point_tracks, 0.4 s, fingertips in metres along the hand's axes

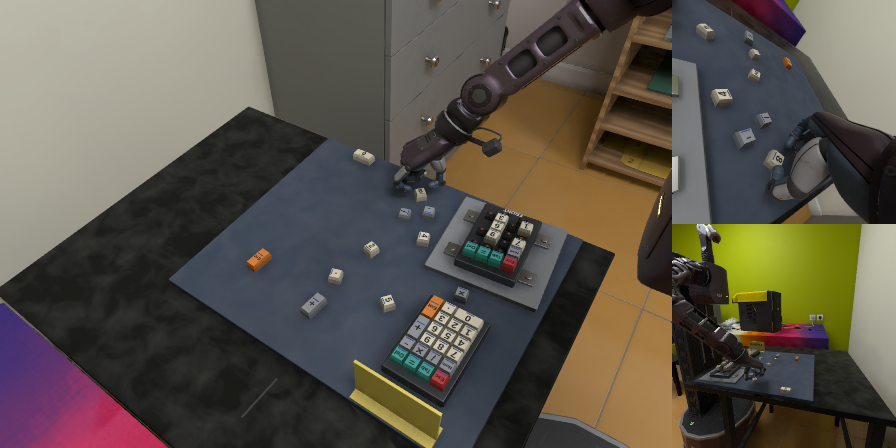R 148 -60 923, 5 68 73, -99 14 -6, 16, tips 14 19 90, 14 60 91, 6 37 63, -8 34 56, -18 33 50. Base. Camera 665, -6 -69 -72
0: (422.7, 134.6, 0.836)
1: (428.1, 187.7, 0.924)
2: (408.0, 190.5, 0.922)
3 thumb: (0.014, 0.019, 0.090)
4 index: (0.014, 0.060, 0.091)
5 middle: (0.006, 0.037, 0.063)
6 ring: (-0.008, 0.034, 0.056)
7 little: (-0.018, 0.033, 0.050)
base: (0.000, 0.000, 0.000)

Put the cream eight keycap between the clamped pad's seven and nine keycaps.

0: (423.0, 135.7, 0.836)
1: (427.7, 188.8, 0.925)
2: (409.1, 191.4, 0.923)
3 thumb: (0.014, 0.023, 0.090)
4 index: (0.014, 0.055, 0.091)
5 middle: (0.005, 0.037, 0.062)
7 little: (-0.017, 0.033, 0.049)
